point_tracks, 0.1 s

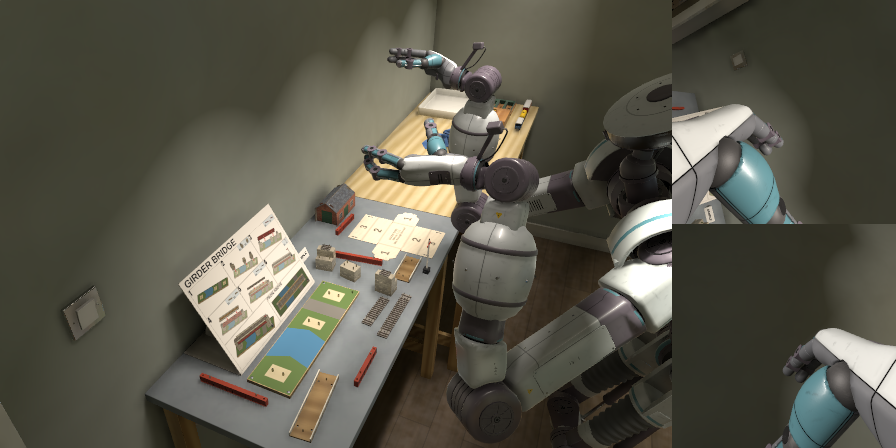R 180 -475 1499, -99 -6 -12, -7 -49 87, 107, tips 22 -6 153, 30 121 155, 6 123 154. L 132 -175 1081, -34 -60 73, 90 -44 6, 119, tips 21 14 152, 30 -130 154, 6 -130 154. Camera 1939, -2 -84 -55
0: (437.9, 62.4, 1.513)
1: (401.6, 63.1, 1.443)
2: (393.8, 53.7, 1.554)
3: (0.022, -0.006, 0.153)
4: (0.030, 0.121, 0.155)
5: (0.006, 0.123, 0.154)
10: (425.8, 169.0, 0.994)
11: (428.3, 124.6, 1.085)
12: (368.9, 153.3, 1.077)
13: (0.021, 0.014, 0.152)
14: (0.030, -0.130, 0.154)
15: (0.006, -0.130, 0.154)

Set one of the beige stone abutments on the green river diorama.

0: (435.1, 66.0, 1.513)
1: (397.1, 72.8, 1.462)
2: (391.3, 62.1, 1.554)
3: (0.022, 0.005, 0.153)
4: (0.030, 0.111, 0.155)
5: (0.006, 0.112, 0.154)
10: (426.1, 168.6, 0.994)
11: (428.6, 124.3, 1.085)
12: (369.1, 152.9, 1.076)
13: (0.021, 0.013, 0.152)
